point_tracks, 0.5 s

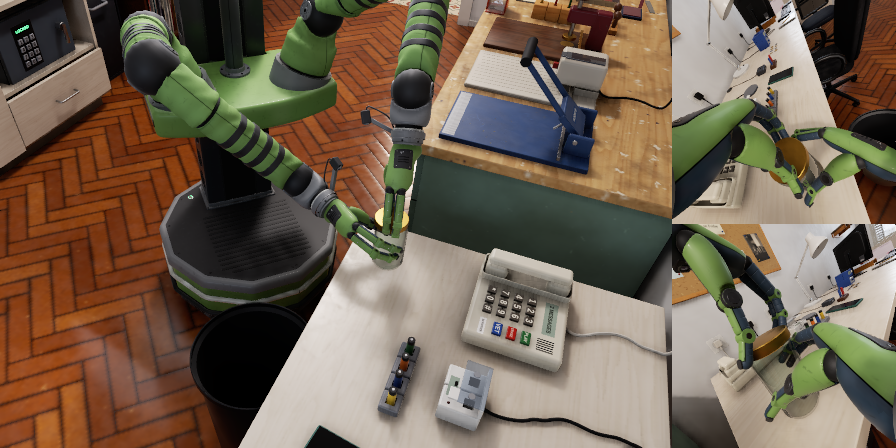R 121 35 1186, 89 41 22, -1 49 -87, 69, tips 14 2 147, 24 85 144, 6 86 144. L 111 -16 1129, -4 73 68, 9 -67 73, 67, tips 15 -1 145, 22 -82 144, 6 -83 144. Camera 1621, 4 -74 -68
0: (341.8, 216.5, 1.160)
1: (390.4, 229.3, 1.224)
2: (393.6, 250.9, 1.147)
3: (0.014, 0.002, 0.147)
4: (0.024, 0.085, 0.144)
5: (0.006, 0.086, 0.144)
10: (396.6, 167.4, 1.047)
11: (390.4, 201.2, 1.161)
12: (389.5, 229.9, 1.097)
13: (0.015, -0.001, 0.145)
14: (0.022, -0.082, 0.144)
15: (0.006, -0.083, 0.144)

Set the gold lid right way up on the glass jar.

0: (341.9, 216.7, 1.160)
1: (390.7, 231.2, 1.218)
2: (393.5, 249.0, 1.154)
3: (0.014, 0.024, 0.149)
4: (0.022, 0.065, 0.141)
5: (0.006, 0.074, 0.142)
10: (399.1, 169.3, 1.052)
11: (403.9, 209.3, 1.152)
12: (379.9, 224.8, 1.113)
13: (0.017, -0.030, 0.148)
14: (0.021, -0.062, 0.140)
15: (0.006, -0.073, 0.142)
